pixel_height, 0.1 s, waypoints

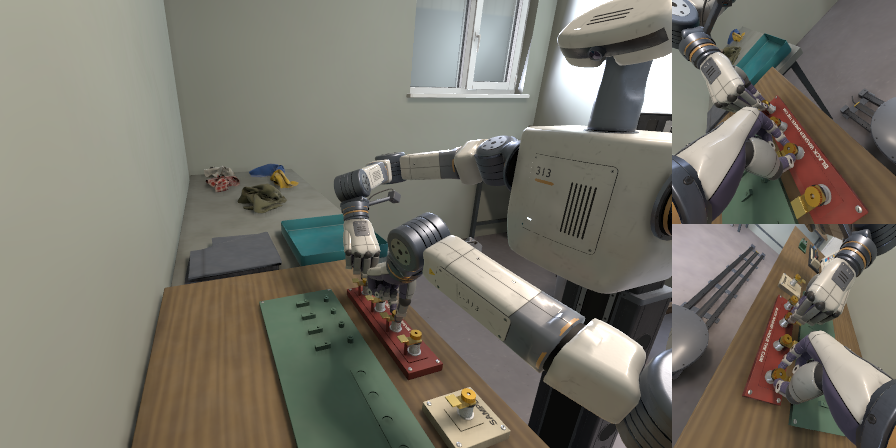R 73 397 709, 0 100 0, 17 0 -98, 5, tips 13 32 124, 17 60 125, 6 43 70, -10 40 62, -21 39 55. L 119 396 576, 0 100 0, 18 0 -98, 4, tips 16 -33 123, 16 -60 125, 6 -43 70, -10 -40 62, -21 -39 56. Base. Camera 457, 0 35 94, 100 0 0

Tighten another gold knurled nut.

R366277060500509500495t504519494i502483494m500500500r500500499l501500499 L395311061500509500496t501484495i503517493m500500499r500500498l501500499
